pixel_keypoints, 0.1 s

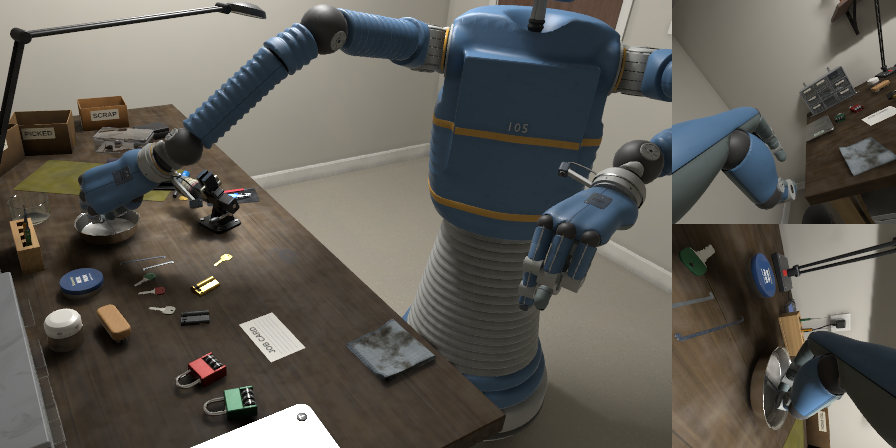R -563 -23 1445, -45 31 84, -81 25 -53, 0, tips 27 62 198, 30 89 200, 11 71 110, -18 66 98. L 340 122 1003, -35 92 15, 59 10 80, 25, tips 27 -39 198, 27 -111 200, 11 -70 120, -18 -65 107. Camera 763, 6 -87 -49

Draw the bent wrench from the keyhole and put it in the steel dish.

R277459500277482501265486499t500492500i499508500m500500502r500499502 L727509500702606502692606498t500500500i500500500m500500500r500500500
